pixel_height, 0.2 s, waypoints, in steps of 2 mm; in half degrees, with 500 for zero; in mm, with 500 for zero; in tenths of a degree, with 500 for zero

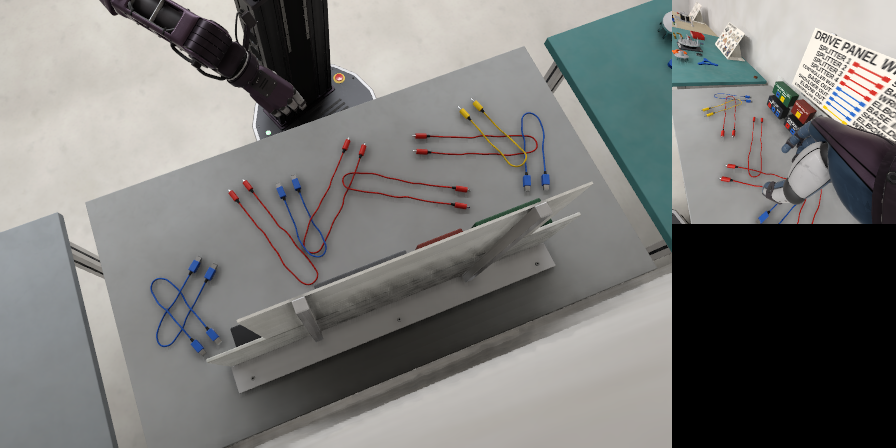R -104 875 535, 20 94 26, 79 0 -61, 28, tips 13 11 104, 12 67 105, 5 36 62, -8 34 56, -18 33 50. Base. Camera 2058, -2 95 30, 100 2 0

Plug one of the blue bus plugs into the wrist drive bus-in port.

R289097592500500500500t500500500i500500500m500500500r500500501l501500500 B496451501
